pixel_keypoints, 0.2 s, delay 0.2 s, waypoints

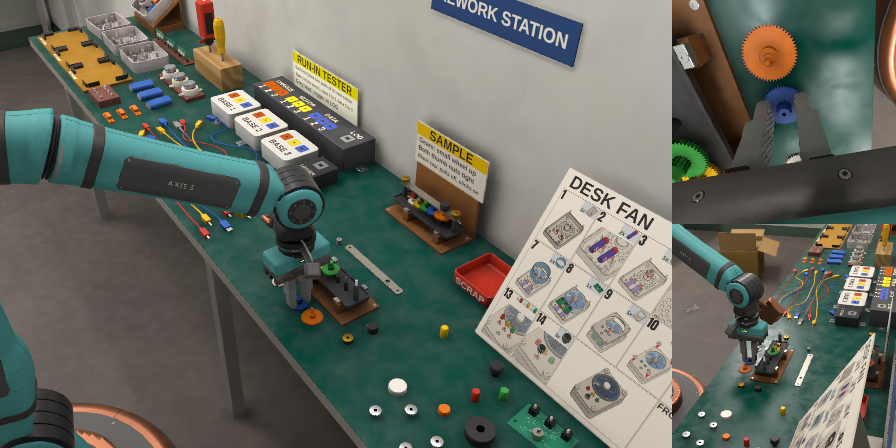R -68 135 1194, 0 80 60, -82 34 -45, 20. Camera 1639, 0 -80 -60

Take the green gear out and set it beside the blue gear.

R460520492472591493451605491
